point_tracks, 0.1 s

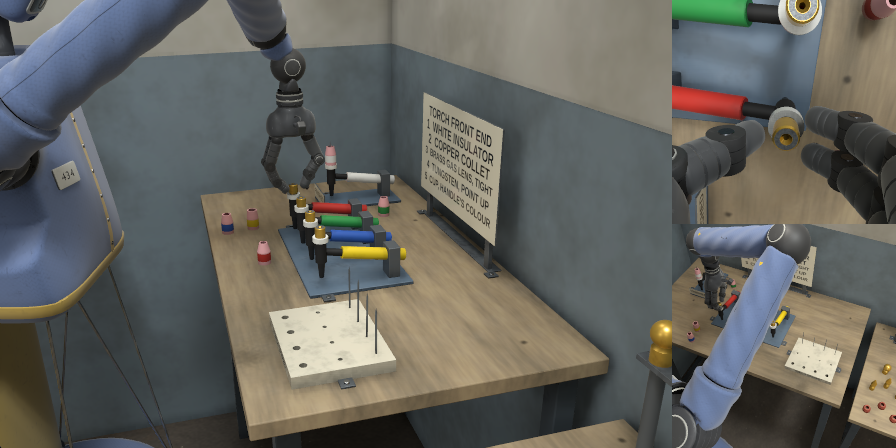R -98 -98 1516, 2 93 37, -95 13 -27, 28, tips 0 -26 177, 15 25 178, -15 24 178. Base. Camera 611, -2 -93 -37
0: (290.2, 129.5, 1.471)
1: (302.8, 179.3, 1.522)
2: (282.6, 181.7, 1.509)
3: (0.000, -0.026, 0.177)
4: (0.015, 0.025, 0.178)
5: (-0.015, 0.024, 0.178)
base: (0.000, 0.000, 0.000)

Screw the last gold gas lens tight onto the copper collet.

0: (290.1, 129.3, 1.472)
1: (300.6, 177.9, 1.531)
2: (284.6, 182.6, 1.501)
